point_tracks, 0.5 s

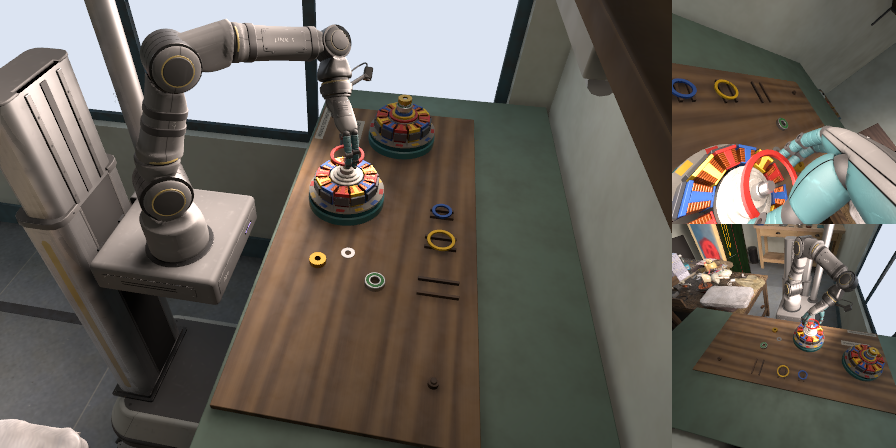R 23 -149 1048, 0 72 69, 19 68 -71, 65, tips 13 1 105, 20 78 105, 5 78 105. Base. Camera 765, 0 -72 -69
0: (347.0, 100.7, 0.964)
1: (342.0, 140.3, 1.078)
2: (350.3, 163.8, 1.018)
3: (0.013, 0.001, 0.105)
4: (0.020, 0.078, 0.105)
5: (0.005, 0.078, 0.105)
base: (0.000, 0.000, 0.000)

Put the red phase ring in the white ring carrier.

0: (347.4, 118.3, 0.993)
1: (342.1, 157.0, 1.101)
2: (348.9, 176.7, 1.051)
3: (0.013, 0.013, 0.105)
4: (0.019, 0.073, 0.106)
5: (0.005, 0.072, 0.105)
